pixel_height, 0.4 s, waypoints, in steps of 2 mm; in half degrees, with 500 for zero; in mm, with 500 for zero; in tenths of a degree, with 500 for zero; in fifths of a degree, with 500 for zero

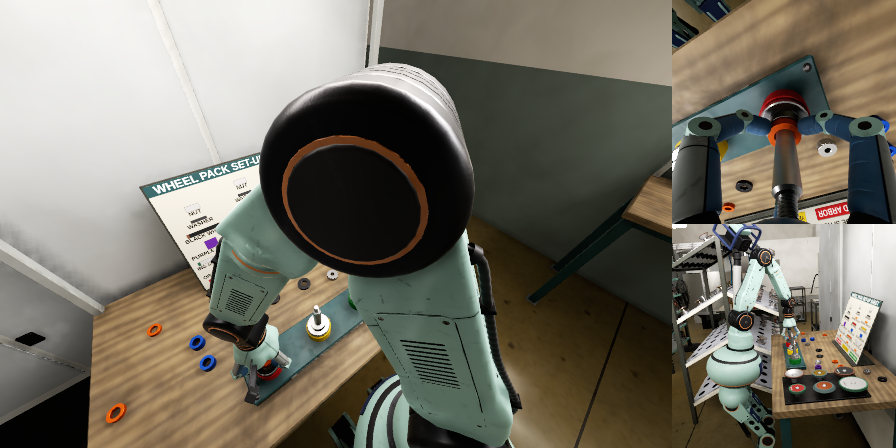R -168 612 166, -1 100 0, -94 -1 33, 31, tips 0 -24 131, 21 12 132, -20 12 132. Base. Head -36 44. Camera 1536, 0 69 72, 100 0 0

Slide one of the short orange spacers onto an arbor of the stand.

R263354477500500500532t500487509i518510513m479512515 B500500500
